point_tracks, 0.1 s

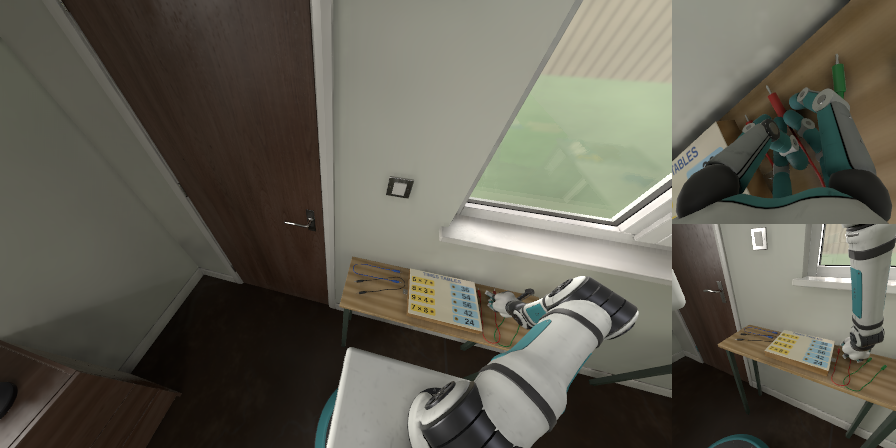R 733 342 1031, 22 6 97, -26 97 -1, 13, tips 0 28 100, 23 -8 147, 7 2 141, -8 1 141, -23 -8 147. Base. Camera 1017, 0 -67 -74
0: (508.4, 304.8, 0.914)
1: (495.3, 293.8, 1.031)
2: (493.5, 300.7, 1.031)
3: (0.000, 0.028, 0.100)
4: (0.023, -0.008, 0.147)
5: (0.007, 0.002, 0.141)
6: (-0.008, 0.001, 0.141)
7: (-0.023, -0.008, 0.147)
base: (0.000, 0.000, 0.000)

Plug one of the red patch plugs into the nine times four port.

0: (508.4, 304.8, 0.914)
1: (495.5, 293.0, 1.031)
2: (493.3, 301.5, 1.030)
4: (0.024, -0.008, 0.147)
5: (0.011, 0.008, 0.142)
6: (-0.011, 0.008, 0.142)
7: (-0.024, -0.008, 0.147)
